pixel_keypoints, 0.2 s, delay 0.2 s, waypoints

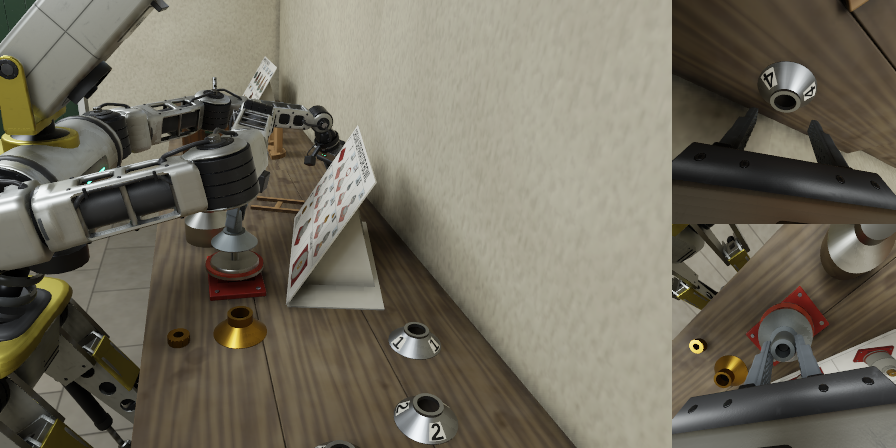R -201 -12 1030, -27 86 44, 22 -39 90, 30. L 18 -128 1503, 30 72 62, -61 -36 71, 71. Base. Camera 561, 6 -91 -41

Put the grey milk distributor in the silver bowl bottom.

R410436517395522520403509511 L493383500496426500515440500 B500500500
